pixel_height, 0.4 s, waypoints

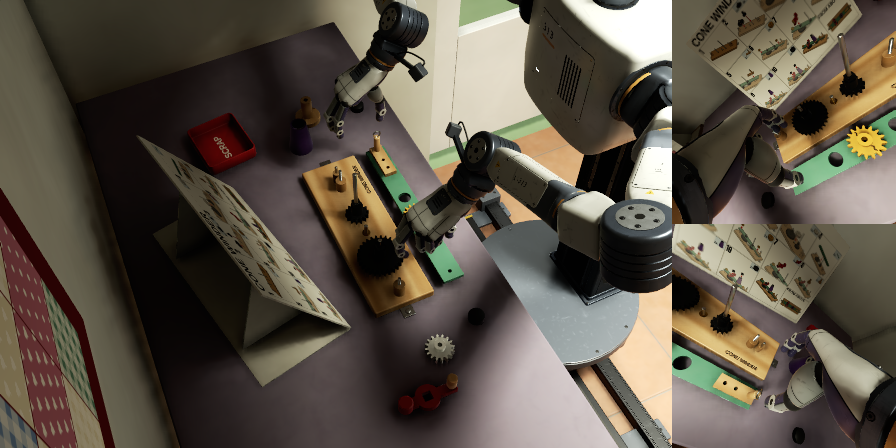R -23 1128 1108, 0 100 0, -92 0 -39, 75, tips 15 2 125, 24 91 126, 6 91 125, -10 40 66, -21 39 60. L 94 1155 831, 0 100 0, 93 0 36, 76, tips 15 -1 125, 24 -92 126, 6 -92 126, -10 -40 66, -21 -39 59. Base. Camera 1252, -5 80 60, 100 6 0

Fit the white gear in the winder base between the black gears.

R403182084500499500499t500501500i500500500m500500500r500500500l500500500 L439328060500507500501t500500500r500500500l500500499 B500500500
